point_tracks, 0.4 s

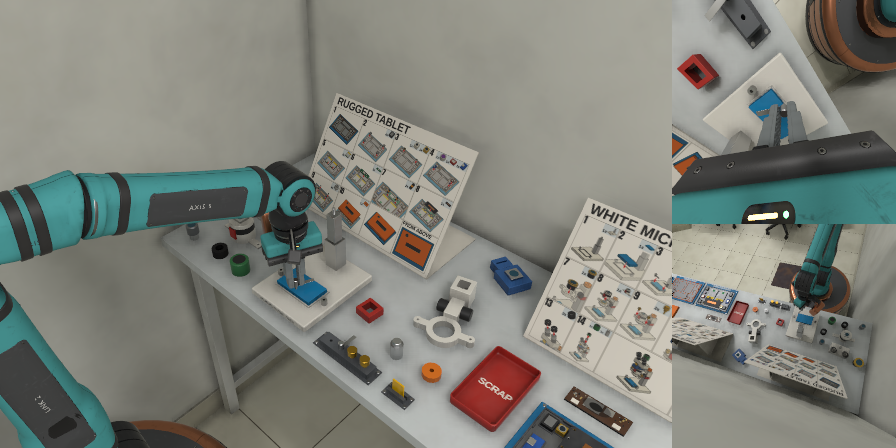R -83 113 1217, 3 79 61, -93 25 -27, 11. Base. Camera 934, -3 -78 -62
0: (289.9, 232.8, 1.143)
1: (301.5, 276.5, 1.221)
2: (287.2, 280.7, 1.213)
base: (0.000, 0.000, 0.000)

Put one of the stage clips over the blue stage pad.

0: (277.5, 217.9, 1.177)
1: (289.2, 262.6, 1.252)
2: (275.7, 263.4, 1.251)
